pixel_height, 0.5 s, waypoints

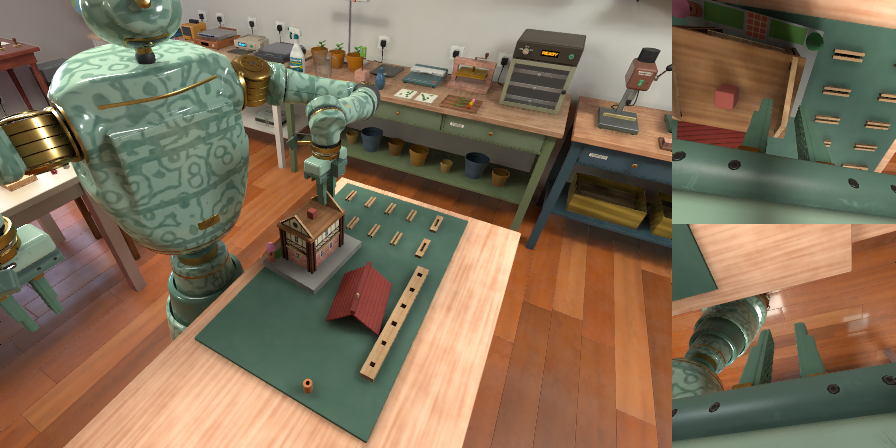R -416 434 319, -1 100 1, -50 0 -86, 24. L -20 539 755, 0 100 0, 58 0 82, 26. Base. Camera 710, 0 64 77, 100 -1 0

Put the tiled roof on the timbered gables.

R040312277 L326189190500499500500 B500500500
